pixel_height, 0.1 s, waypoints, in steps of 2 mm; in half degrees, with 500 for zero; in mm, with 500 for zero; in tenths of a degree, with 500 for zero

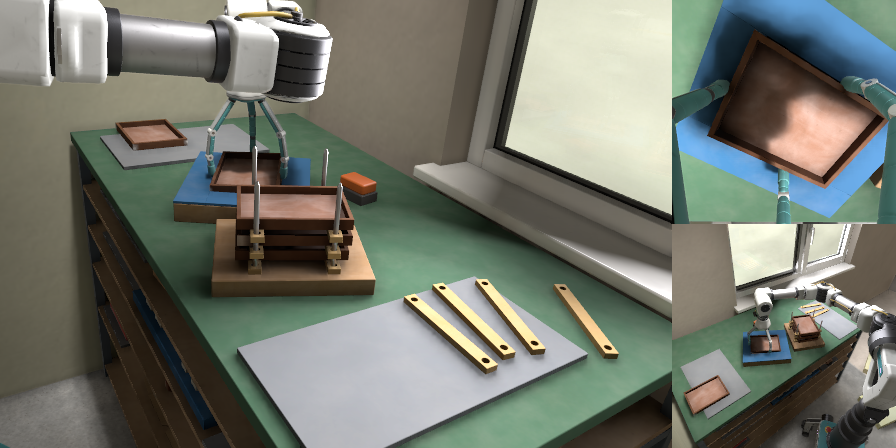R -146 428 1123, 4 100 4, 4 4 -100, 144, tips 0 -75 200, 70 39 200, -69 39 200. Base. Camera 1290, 4 44 90, 100 -8 0

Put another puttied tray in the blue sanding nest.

R249165430499500500486t501505501i478495502m521494502 B500500499
